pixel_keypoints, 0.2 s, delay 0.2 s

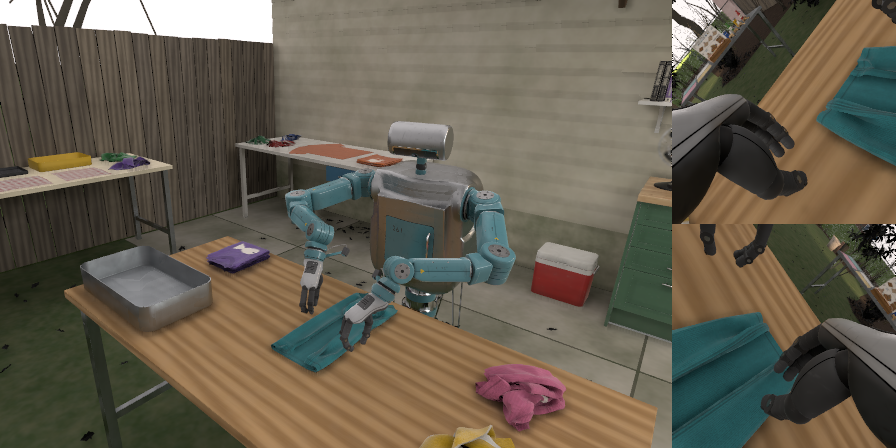R -71 245 1299, -2 94 35, -30 33 -90, 29, tips 15 25 124, 21 69 125, 4 69 125. L 53 310 1141, -6 95 32, 84 -12 53, 30, tips 15 -24 124, 21 -69 125, 4 -69 125. Base. Camera 1576, 2 -94 -34

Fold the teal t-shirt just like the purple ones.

R453589471456639468450650474t500500500i500500500m500500500 L494624510498679509485686514t500499500i500501500m500500500 B500500500
